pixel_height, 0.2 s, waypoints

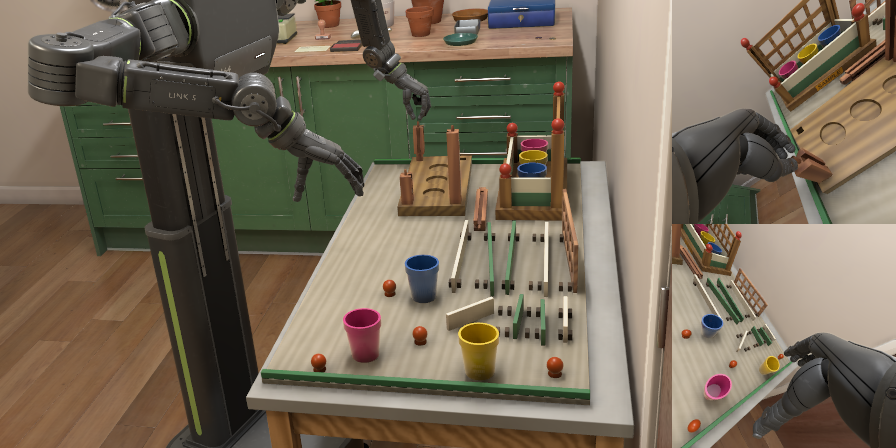R -69 537 1270, 0 100 0, 99 0 16, 81, tips 13 -10 103, 18 89 104, 3 90 105, -11 90 102, -24 88 86. L 150 739 2226, -2 100 -6, -98 -1 18, 6, tips 13 -30 104, 20 -49 106, 5 -49 106, -8 -34 55, -18 -33 50. Base. Camera 910, -4 43 90, 99 10 0

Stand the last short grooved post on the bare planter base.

R326190373 L416118160500499499501i500500500m500501500r500500500l500500500 B500500500
